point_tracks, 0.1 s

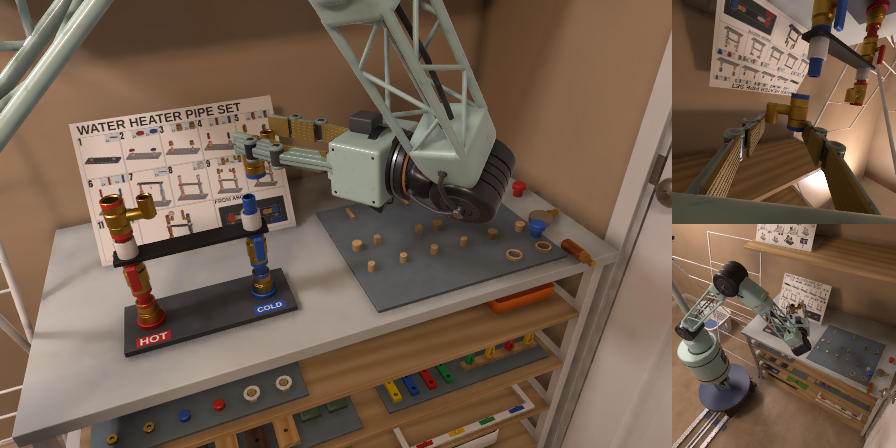R -113 -140 769, -83 -25 49, -55 47 -69, 72. Base. Camera 623, -4 -83 -55
0: (326.2, 147.5, 0.709)
1: (282.0, 124.6, 0.800)
2: (243.9, 144.5, 0.737)
base: (0.000, 0.000, 0.000)

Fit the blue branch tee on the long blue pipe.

0: (320.2, 157.2, 0.711)
1: (271.8, 133.1, 0.793)
2: (239.1, 152.6, 0.736)
